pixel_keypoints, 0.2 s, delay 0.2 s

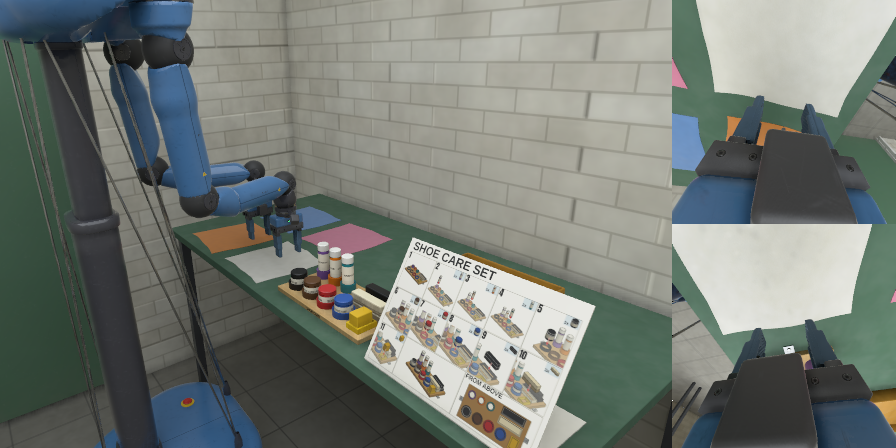R -153 85 1591, 3 94 34, 83 -21 52, 58. L -268 33 1740, 4 94 33, -80 23 -56, 55. Base. Camera 680, -3 -94 -33

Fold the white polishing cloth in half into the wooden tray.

R449497504441554504462545504 L421474510414525510434518509 B500500500
